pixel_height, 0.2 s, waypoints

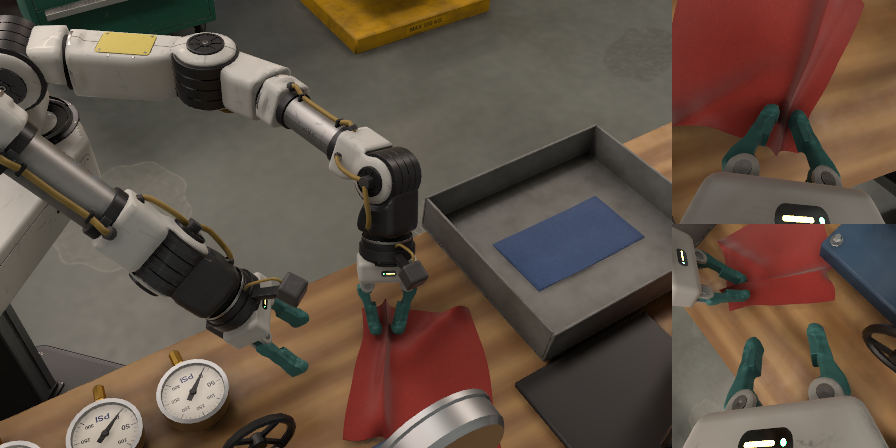R -47 677 442, 62 79 1, 1 0 -100, 50. L 66 740 510, 2 87 -50, -100 0 -3, 12. Camera 757, 0 73 68, 100 0 0

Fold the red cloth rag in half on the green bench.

R293340080500500500501 L385323015499500500494
